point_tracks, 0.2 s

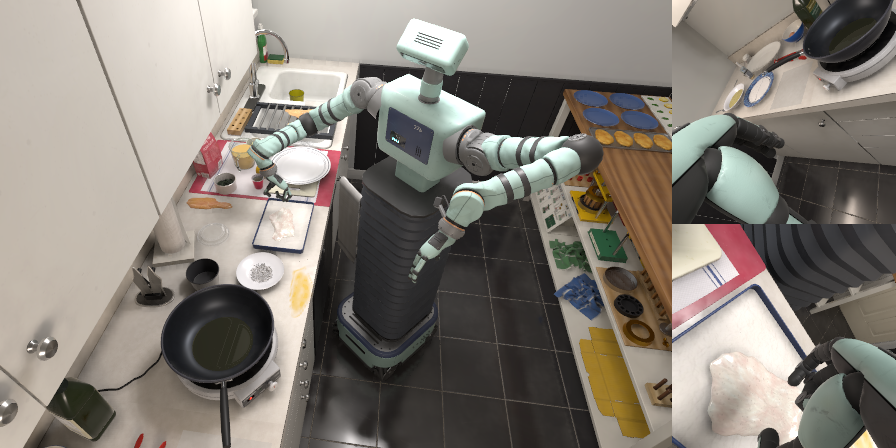R -226 -91 1638, -30 79 54, 94 33 5, 28, tips 13 11 90, 13 68 91, 6 37 62. L 229 111 1111, -2 70 71, 74 -47 48, 81, tips 13 10 103, 18 -89 104, 3 -89 105. Base. Camera 1198, 2 -70 -71
0: (282.6, 172.0, 1.573)
1: (269.0, 196.8, 1.636)
2: (281.2, 201.0, 1.639)
3: (0.013, 0.011, 0.090)
4: (0.013, 0.068, 0.091)
5: (0.006, 0.037, 0.062)
10: (432.4, 234.2, 1.025)
11: (436.5, 256.3, 1.135)
12: (411.2, 276.5, 1.087)
13: (0.013, 0.010, 0.103)
14: (0.018, -0.089, 0.104)
15: (0.003, -0.089, 0.105)
base: (0.000, 0.000, 0.000)

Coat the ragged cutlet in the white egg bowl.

0: (280.7, 173.5, 1.582)
1: (268.6, 199.8, 1.641)
2: (281.4, 201.8, 1.652)
3: (0.013, 0.011, 0.091)
4: (0.013, 0.067, 0.091)
5: (0.006, 0.037, 0.063)
10: (432.4, 234.3, 1.025)
11: (436.5, 256.3, 1.135)
12: (411.2, 276.5, 1.087)
